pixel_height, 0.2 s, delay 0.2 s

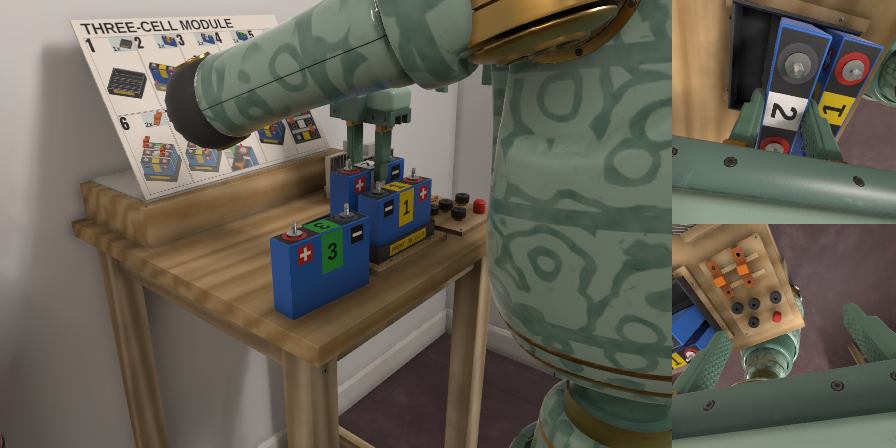R 219 118 959, 0 100 1, 79 0 62, 110. L 43 219 779, -2 100 1, 74 2 -67, 36. Base. Camera 336, -1 36 93, 100 2 0

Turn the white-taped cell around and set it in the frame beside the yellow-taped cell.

R465080218 L367173110500500500464 B500500500
